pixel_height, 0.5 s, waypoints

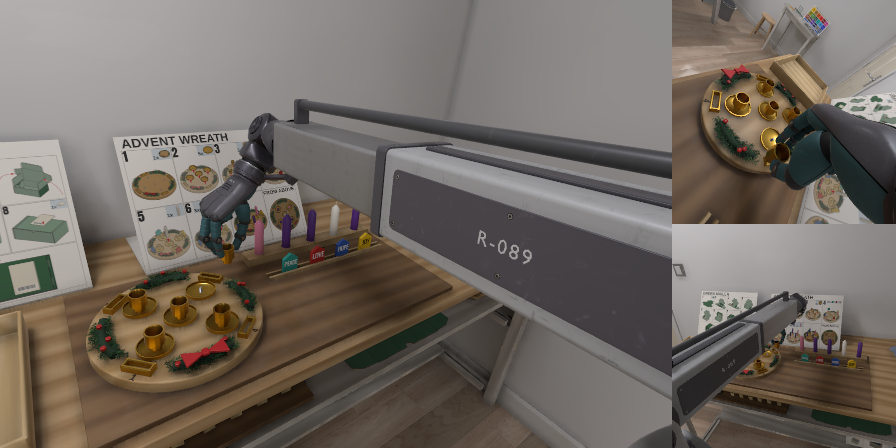R -175 377 643, -1 100 2, -69 1 -73, 22, tips 15 30 122, 24 67 123, 6 67 123, -8 28 65, -17 31 57. Base. Camera 493, 4 43 90, 100 -10 0

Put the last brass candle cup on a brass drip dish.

R200263095499428499485t501511497i499495499m500493497r500500499l500500501 B500500500
